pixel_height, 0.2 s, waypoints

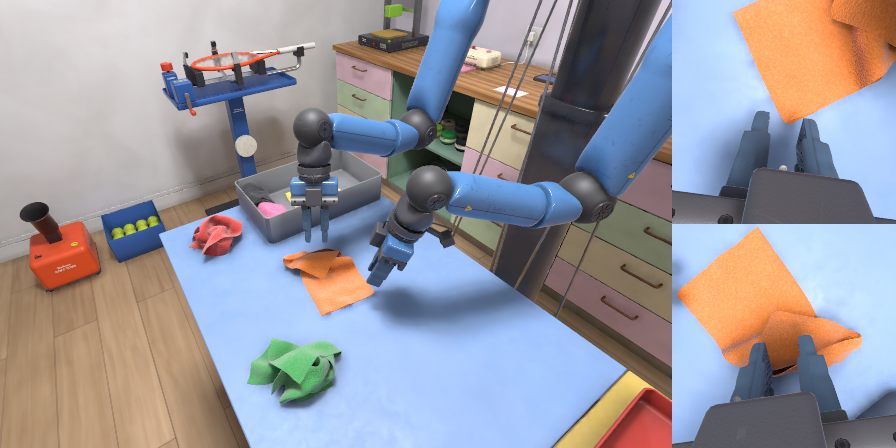R -57 500 604, -2 95 -30, -100 -2 0, 24. L 63 537 521, -35 93 6, 16 0 99, 25. Base. Camera 607, -2 62 79, 100 3 0

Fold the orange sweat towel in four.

R318245088505467499500 L366274059500503499500 B500500500
